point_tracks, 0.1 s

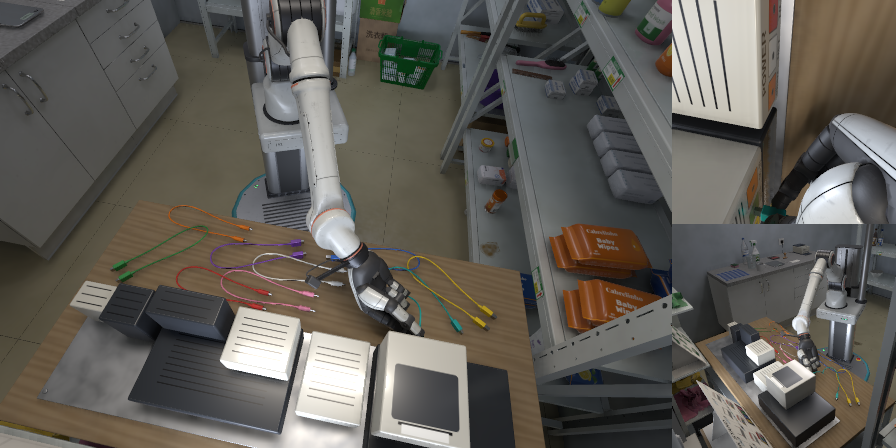R 165 229 708, 76 57 -32, -2 51 86, 0, tips 21 52 177, 23 79 178, 9 64 89, -14 61 79, -31 59 72. Base. Camera 810, 5 -57 -82
0: (368.1, 294.0, 0.747)
1: (413.3, 328.7, 0.700)
2: (411.3, 330.9, 0.717)
3: (0.021, 0.052, 0.177)
4: (0.023, 0.079, 0.178)
5: (0.009, 0.064, 0.089)
6: (-0.014, 0.061, 0.079)
7: (-0.031, 0.059, 0.072)
base: (0.000, 0.000, 0.000)

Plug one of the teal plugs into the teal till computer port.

0: (367.7, 295.2, 0.745)
1: (413.1, 330.1, 0.698)
2: (411.0, 332.3, 0.715)
3: (0.023, 0.071, 0.169)
4: (0.026, 0.060, 0.171)
6: (-0.014, 0.062, 0.079)
7: (-0.030, 0.059, 0.073)
